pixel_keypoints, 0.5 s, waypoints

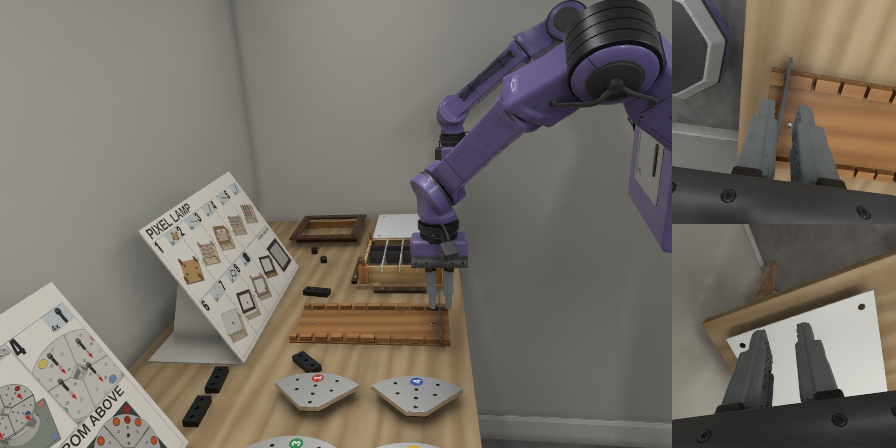R 329 -102 1427, 8 94 33, -33 34 -88, 23. L 188 136 915, 9 94 33, -98 2 21, 17. Base. Camera 531, -8 -94 -33

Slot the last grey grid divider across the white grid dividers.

R615382500 L600533502591624501612624501 B500500500
